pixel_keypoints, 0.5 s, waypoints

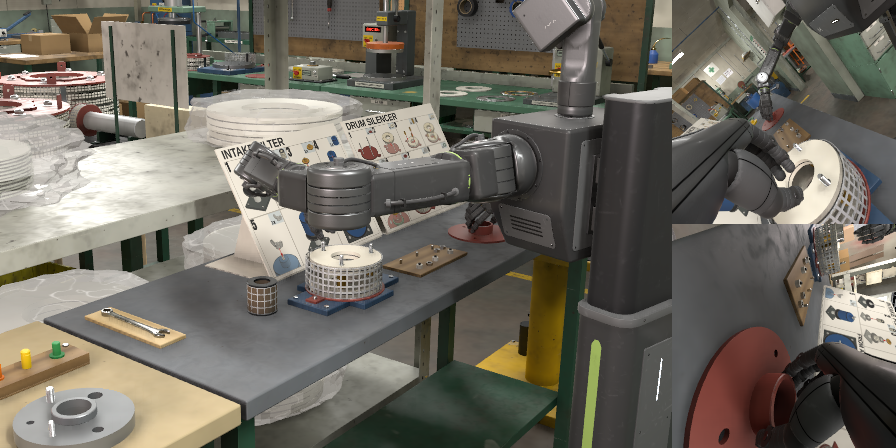R 362 4 2115, -33 68 65, -79 17 -58, 52, tips 12 9 105, 17 73 105, 3 74 105, -10 67 102, -23 69 91. L -20 13 1619, 21 87 44, -71 44 -55, 14, tips 13 -26 104, 17 -53 105, 3 -53 105, -10 -53 102, -23 -55 92. Base. Camera 614, 1 -96 -28

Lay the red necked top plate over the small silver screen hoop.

R661428490646478488630484492t505544484i499473495m501484497r500500500l500500500 L474417490475508492485499493t500500500i500500500m500499500r500500500l500500500 B500500500
